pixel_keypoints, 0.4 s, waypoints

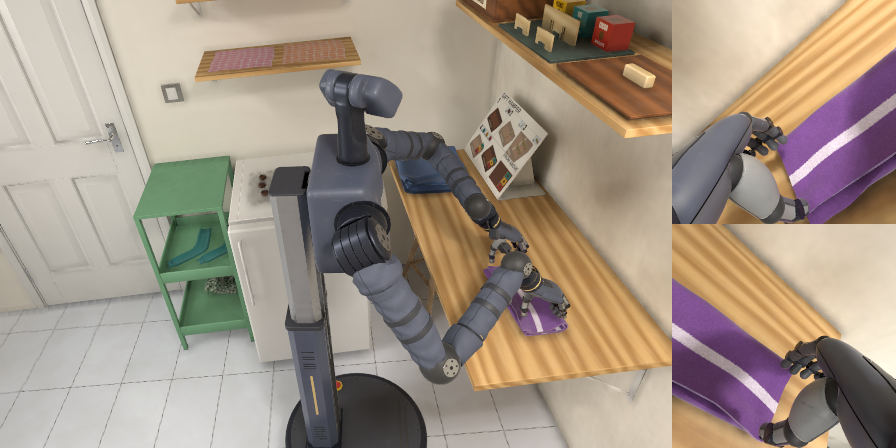R 555 235 1358, 6 80 59, 98 -15 9, 70, tips 15 4 124, 21 89 125, 4 89 125, -13 90 121, -28 91 108. L 526 106 1537, 7 80 59, -100 9 -1, 70, tips 15 -4 124, 21 -89 125, 4 -89 125, -13 -90 122, -26 -88 109. Base. Camera 1103, -7 -80 -59

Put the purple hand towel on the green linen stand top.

R709594520685646518717636520t500500500i500500500m500500500r500500500l500500500 L674520515657567514682562515t500500500i500500500m500500500r500500500l499497499 B500500500
